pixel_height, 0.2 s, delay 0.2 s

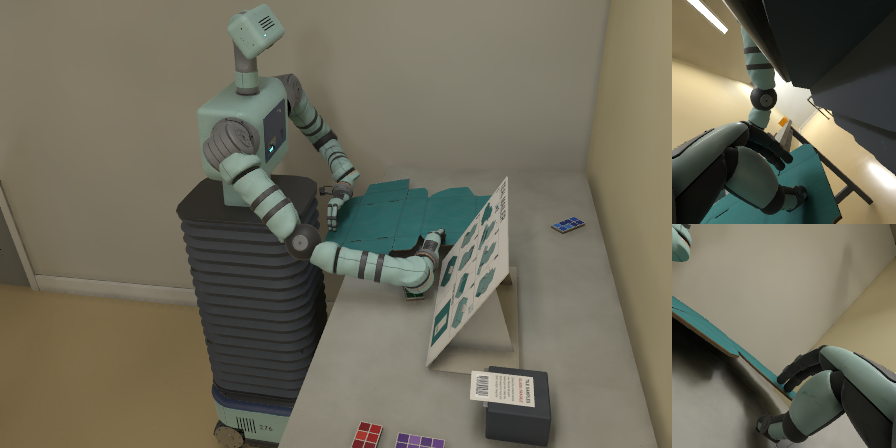R 218 889 1404, 36 65 67, 30 -76 57, 40, tips 13 13 104, 17 66 105, 4 65 106. L -69 917 1595, -10 83 -55, 16 56 81, 29, tips 13 -20 104, 17 -60 105, 4 -62 105. Base. Camera 922, -3 49 87, 100 7 0

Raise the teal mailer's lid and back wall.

R439244033500500500492t500507500i500496500m500497499 L333228002500500500484t501488498i500510498m500505499
